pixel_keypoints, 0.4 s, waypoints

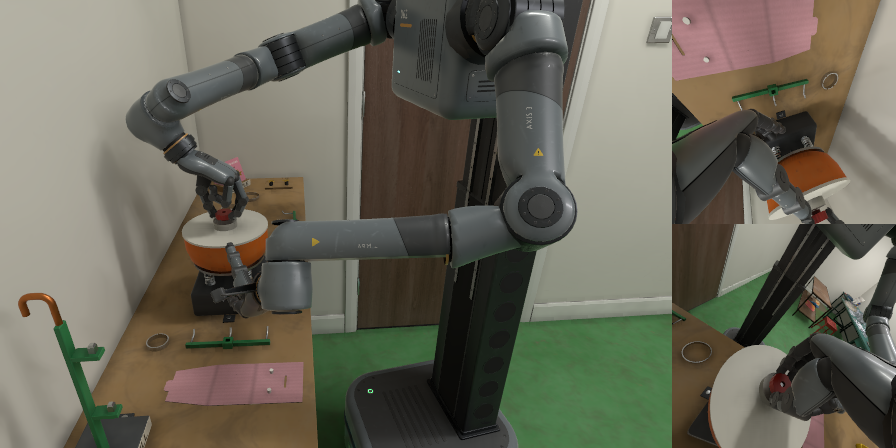R -230 -27 886, 0 90 44, 100 0 -1, 25, tips 18 26 123, 25 67 125, 6 66 124, -14 42 56. L -190 96 811, -53 -46 71, 1 -84 -54, 96, tips 17 13 122, 29 -106 123, 6 -107 125, -18 -107 121. Base. Camera 579, 0 -90 -44

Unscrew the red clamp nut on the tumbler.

R380394499376477502399479496t500498500i500502500m500502500r500500500 L426634499395539499402611499t500500500m500500500r500500500 B500500500
